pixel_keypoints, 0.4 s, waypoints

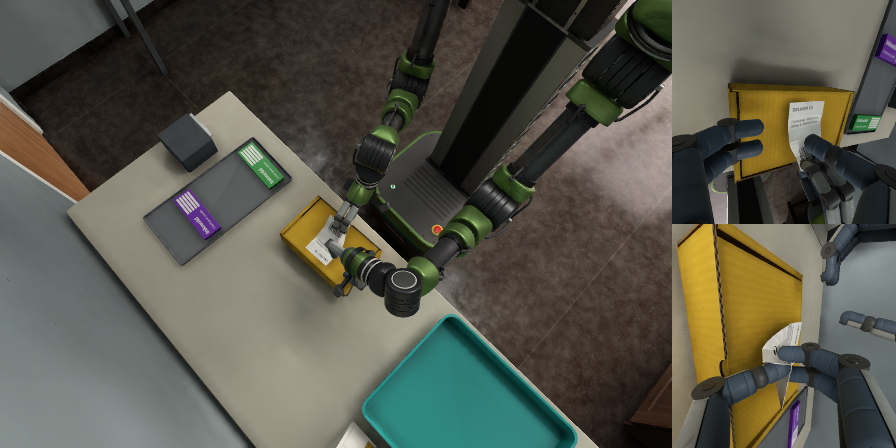R 10 18 1095, -45 85 27, -27 15 -95, 0, tips 0 -3 126, 12 3 130, -12 6 131. L 12 97 1037, -34 5 94, -65 -73 -19, 39, tips 0 29 129, 12 -28 131, -12 -28 131. Base. Camera 1943, 2 -33 -94

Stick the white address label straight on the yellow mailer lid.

R524449500504508503502510497t500509497i500488491m500480480 L509546520483530517499559518t500500500i500500500m500500499 B500500500
